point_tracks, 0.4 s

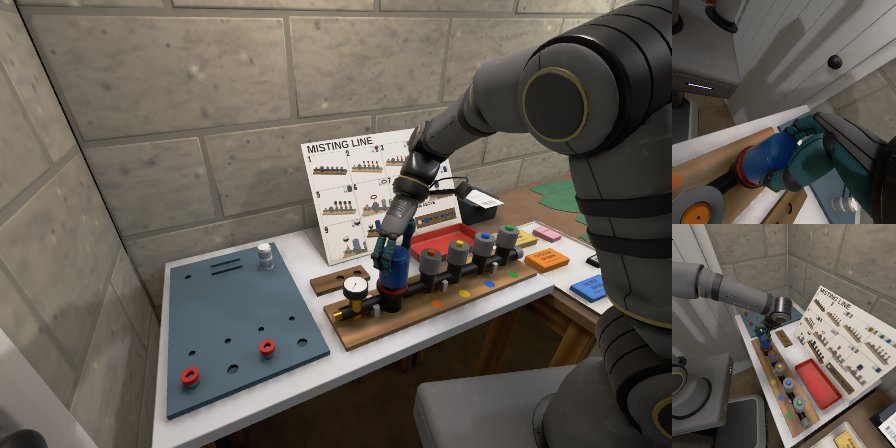R 107 65 562, 3 86 51, -70 38 -61, 45, tips 14 10 105, 20 69 105, 5 68 105. Camera 1283, -3 -87 -50
0: (398.4, 199.7, 0.501)
1: (403.3, 250.9, 0.582)
2: (382.6, 266.9, 0.542)
3: (0.014, 0.010, 0.105)
4: (0.020, 0.069, 0.105)
5: (0.005, 0.068, 0.105)

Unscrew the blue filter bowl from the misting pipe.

0: (398.6, 199.2, 0.501)
1: (391.8, 250.7, 0.583)
2: (395.3, 267.2, 0.539)
3: (0.015, 0.037, 0.098)
4: (0.019, 0.054, 0.103)
5: (0.005, 0.053, 0.101)
